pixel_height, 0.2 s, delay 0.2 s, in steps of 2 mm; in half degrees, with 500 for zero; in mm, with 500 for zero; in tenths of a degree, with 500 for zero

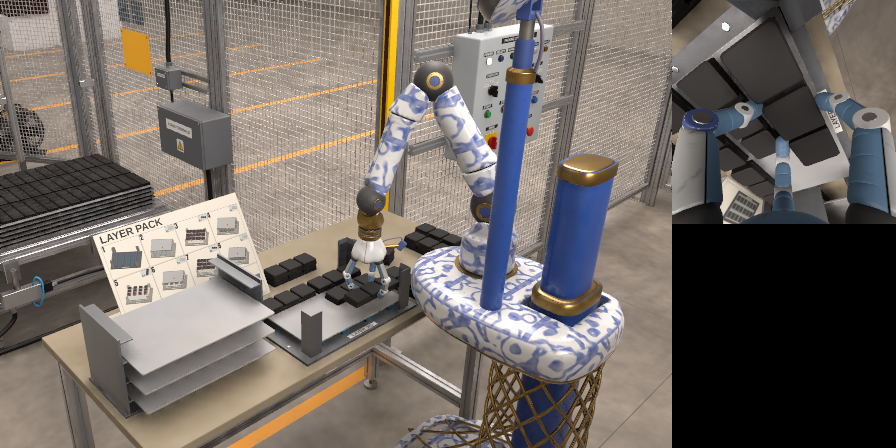R 97 909 1539, 0 100 0, -29 0 -96, 57, tips 0 -33 145, 40 21 147, -28 14 145. Base. Camera 1773, 1 43 90, 100 -1 0

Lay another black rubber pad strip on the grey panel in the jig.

R367288426500499500485t500507498i479489494m512501497
